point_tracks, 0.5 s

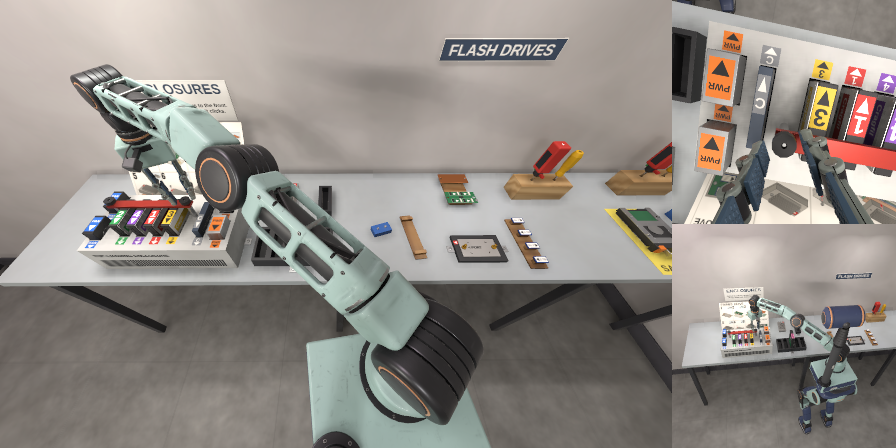R -436 -82 673, 0 61 79, -89 35 -28, 37. Base. Head -9 53. Camera 688, 0 -61 -79
0: (154.2, 158.3, 0.578)
1: (190.4, 190.3, 0.681)
2: (168.4, 196.9, 0.665)
base: (0.000, 0.000, 0.000)
head: (-0.154, 0.918)

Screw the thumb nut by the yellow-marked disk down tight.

0: (148.7, 150.7, 0.560)
1: (186.7, 184.9, 0.663)
2: (164.0, 191.5, 0.647)
